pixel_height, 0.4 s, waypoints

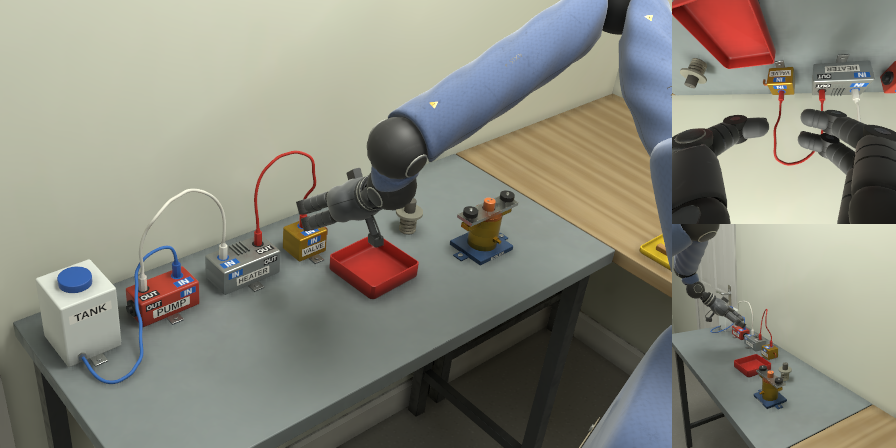R 48 887 1339, -31 65 69, -90 4 -44, 35, tips 0 -29 158, 15 29 160, -15 28 160. Base. Camera 1072, 3 56 82, 100 -6 0

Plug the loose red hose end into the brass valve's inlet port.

R333207192500502498501i500500500m500501501 B500500500
